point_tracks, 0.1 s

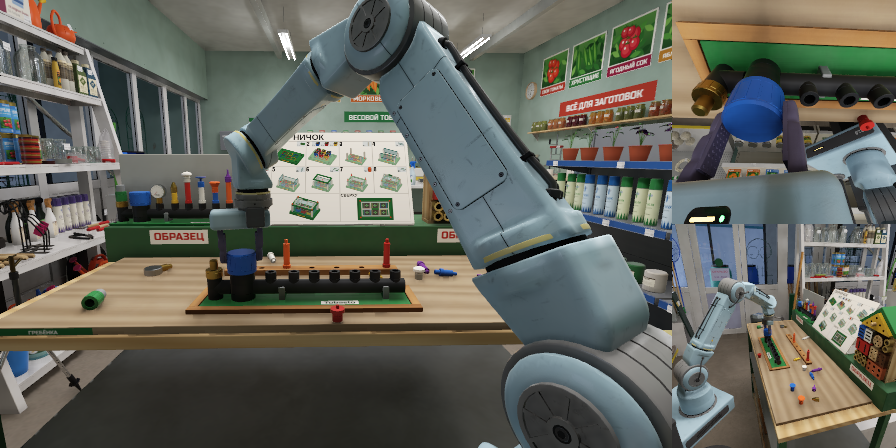R -153 57 679, 0 98 18, 96 -5 28, 53. Base. Camera 288, 0 -98 -18
0: (252.0, 189.9, 0.657)
1: (235.0, 254.3, 0.669)
2: (274.0, 251.4, 0.689)
base: (0.000, 0.000, 0.000)

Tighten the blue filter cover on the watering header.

0: (251.8, 189.9, 0.657)
1: (237.7, 254.0, 0.670)
2: (271.0, 251.6, 0.688)
